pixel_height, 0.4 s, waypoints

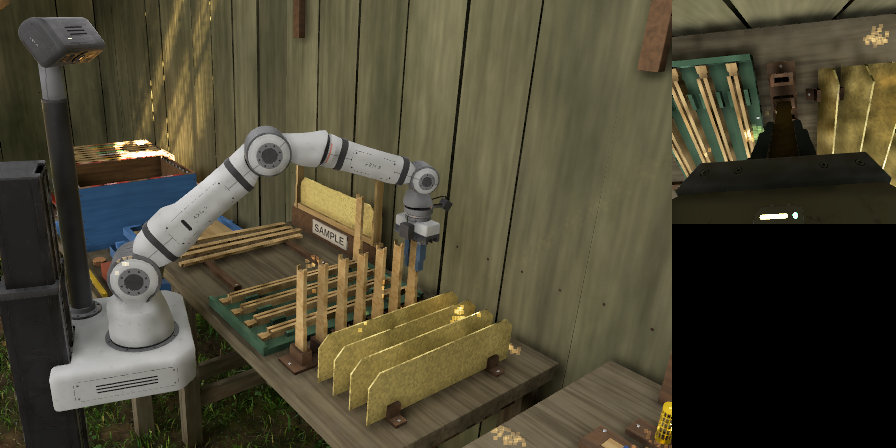R 215 580 1310, 0 100 0, 59 0 -81, 26. Base. Camera 748, 1 34 94, 100 -3 0

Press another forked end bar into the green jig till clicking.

R413245214500500500474 B500500500
